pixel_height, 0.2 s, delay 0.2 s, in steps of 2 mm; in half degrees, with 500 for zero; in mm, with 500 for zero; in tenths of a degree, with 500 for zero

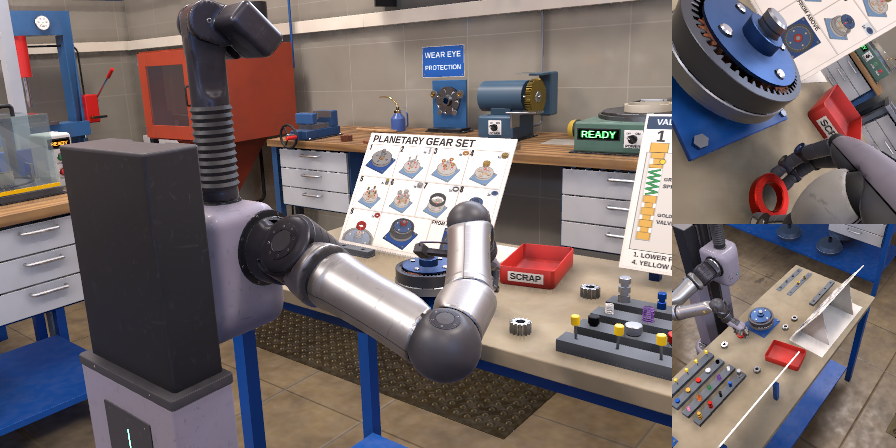R 228 448 1123, 0 100 -1, 46 0 89, 31, tips 13 17 104, 20 61 106, 5 60 105, -8 36 47. Base. Camera 1268, -2 24 97, 100 6 0

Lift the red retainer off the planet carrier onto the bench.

R478308406500500500485t500510498i499494499m500495498r500500500 B500500500
